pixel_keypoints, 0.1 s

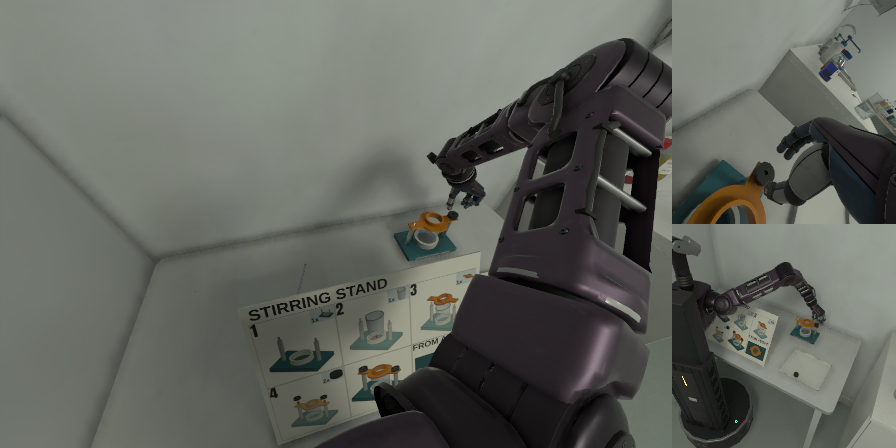R 355 -55 652, 0 70 72, 97 -19 18, 36, tips 12 15 104, 20 64 105, 5 64 105, -8 34 55, -18 33 50. Base. Head -30 46. Camera 591, 0 -69 -72

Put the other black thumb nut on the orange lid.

R638417499612473501627468499t500500500i500501500m500500500r500500499l500500500 B500500500
